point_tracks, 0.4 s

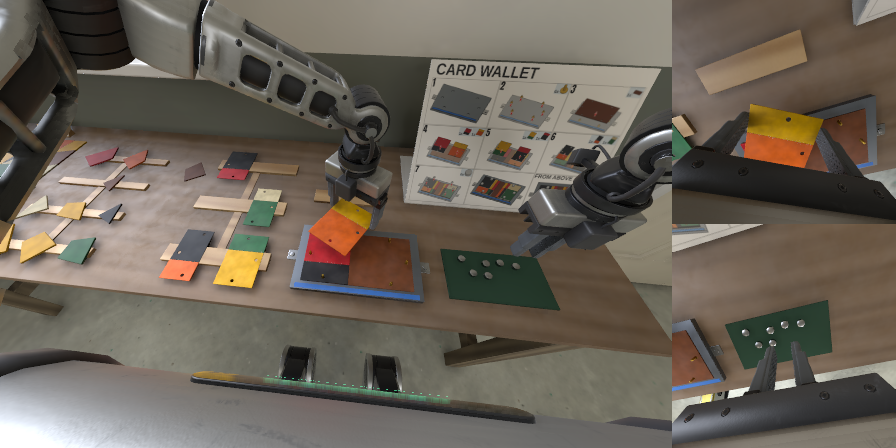R 335 44 390, 0 59 81, 99 9 -7, 21. L 38 -28 480, 0 59 81, 79 49 -36, 93. Base. Head 5 54. Camera 434, 0 -59 -81
0: (590.8, 202.6, 0.293)
1: (514.6, 246.9, 0.392)
2: (539.5, 249.3, 0.389)
10: (357.2, 165.4, 0.383)
11: (375.2, 223.0, 0.460)
12: (331.8, 198.1, 0.500)
base: (0.000, 0.000, 0.000)
head: (0.095, 0.943)

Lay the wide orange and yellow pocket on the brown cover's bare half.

0: (590.9, 202.7, 0.293)
1: (514.7, 247.0, 0.392)
2: (539.5, 249.3, 0.389)
10: (390.9, 182.4, 0.359)
11: (405.8, 229.5, 0.451)
12: (352.4, 222.1, 0.461)
head: (0.093, 0.942)
